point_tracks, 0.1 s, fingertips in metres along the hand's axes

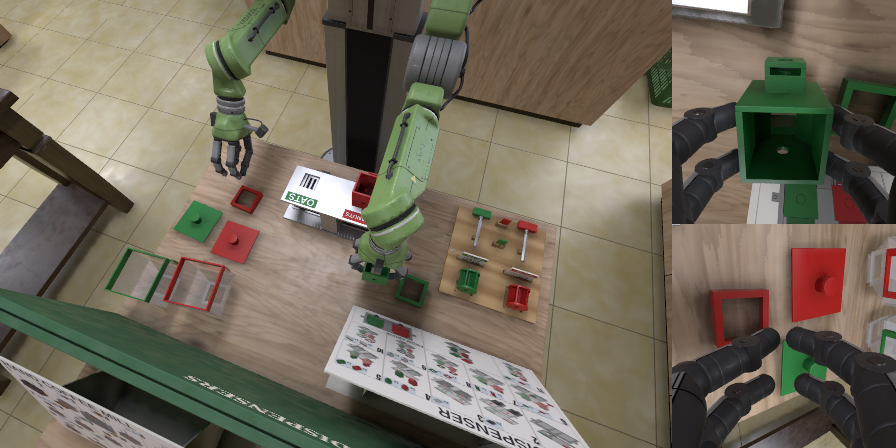R -257 -135 792, -15 80 58, -31 52 -80, 3, tips 18 -10 147, 18 10 147, -18 15 147, -18 -15 147. L 95 91 708, 4 41 91, 96 23 -14, 51, tips 18 33 146, 18 -34 146, -18 -34 146, -18 33 146. Base. Camera 1575, -4 -40 -91
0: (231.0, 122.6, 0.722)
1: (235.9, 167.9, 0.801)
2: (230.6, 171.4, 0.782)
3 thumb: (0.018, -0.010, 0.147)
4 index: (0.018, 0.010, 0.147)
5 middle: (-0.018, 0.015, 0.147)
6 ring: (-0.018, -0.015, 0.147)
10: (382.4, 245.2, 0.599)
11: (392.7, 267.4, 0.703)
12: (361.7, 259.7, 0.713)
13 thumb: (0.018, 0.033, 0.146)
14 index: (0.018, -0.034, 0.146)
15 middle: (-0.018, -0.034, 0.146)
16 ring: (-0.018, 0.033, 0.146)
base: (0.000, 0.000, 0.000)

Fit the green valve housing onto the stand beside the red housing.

0: (231.1, 122.6, 0.722)
1: (236.0, 167.8, 0.801)
2: (230.6, 171.4, 0.782)
5 middle: (-0.018, 0.015, 0.146)
6 ring: (-0.018, -0.015, 0.146)
10: (383.0, 243.1, 0.588)
11: (390.0, 265.0, 0.693)
12: (365.2, 258.8, 0.701)
13 thumb: (0.018, -0.001, 0.132)
14 index: (0.018, 0.015, 0.123)
15 middle: (-0.018, 0.015, 0.123)
16 ring: (-0.018, -0.015, 0.123)
